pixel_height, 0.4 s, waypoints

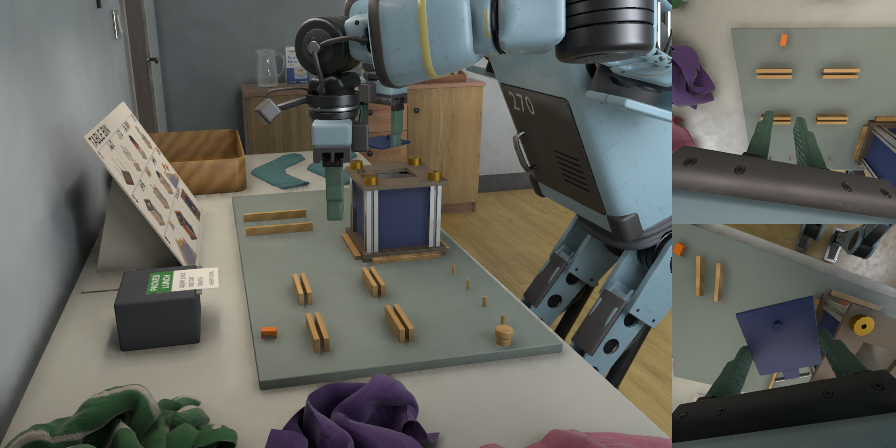R 83 255 1295, 0 100 1, 66 1 -75, 83. L -6 252 812, 0 100 0, 4 0 100, 26. Base. Camera 449, -1 32 95, 100 2 0

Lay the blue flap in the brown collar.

R386143204499547501491 L334207196 B500500500
